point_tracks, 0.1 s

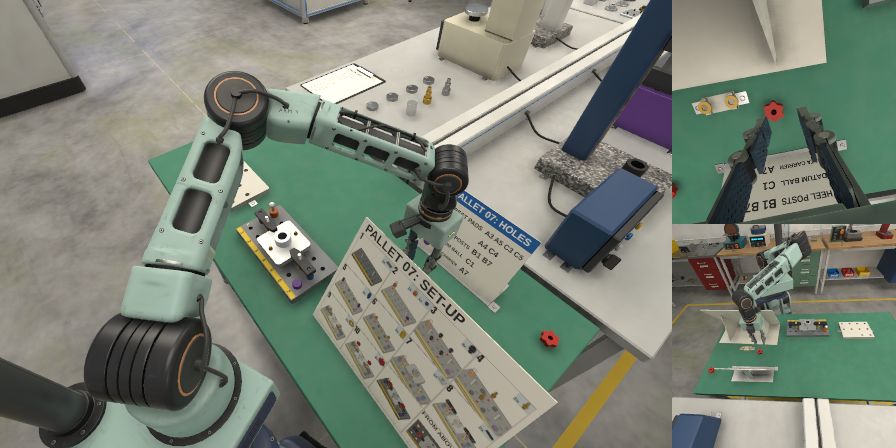R 191 88 802, 1 63 77, -65 -58 49, 38. Base. Camera 1655, -2 -64 -77
0: (427.8, 228.7, 0.709)
1: (427.4, 268.9, 0.788)
2: (408.2, 253.1, 0.816)
base: (0.000, 0.000, 0.000)

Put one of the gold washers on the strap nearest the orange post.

0: (439.3, 252.2, 0.698)
1: (438.1, 290.7, 0.776)
2: (418.2, 274.0, 0.804)
